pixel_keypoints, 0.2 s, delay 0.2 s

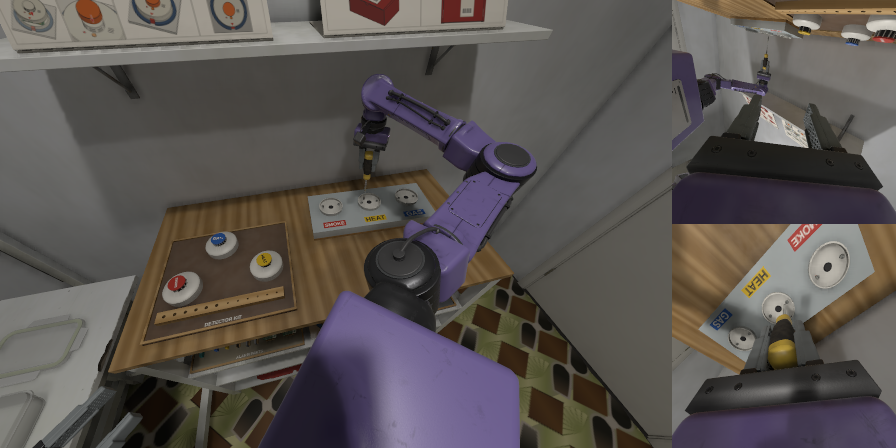R 103 -190 722, 0 65 76, -94 -25 21, 30. L -344 289 348, 46 -63 62, -89 -34 30, 60. Base. Head -62 49. Camera 646, 0 -66 -76

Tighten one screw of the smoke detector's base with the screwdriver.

R507362473512417484500417470 L175899499 B500500500
